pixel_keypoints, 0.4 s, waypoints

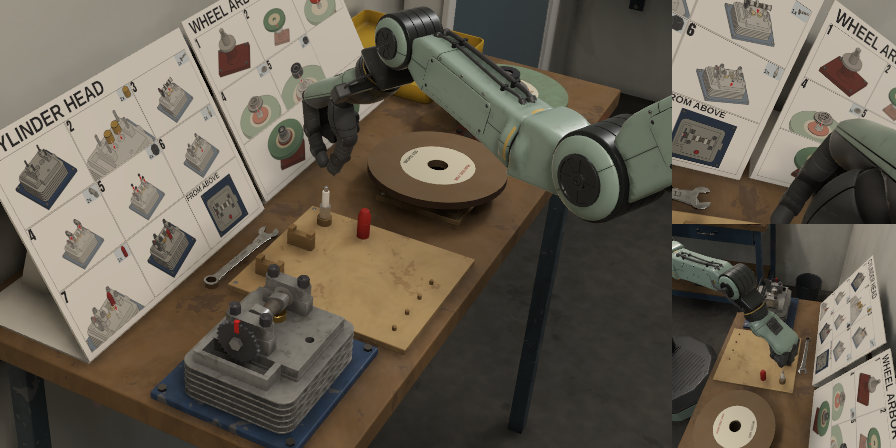R -10 -91 1599, -5 84 54, -60 -46 65, 0, tips 21 44 147, 22 66 147, 8 53 88, -13 49 77. Camera 918, 5 -84 -55

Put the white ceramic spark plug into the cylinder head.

R498304517498422514487408519t499492502i498511503m500500502r500499503
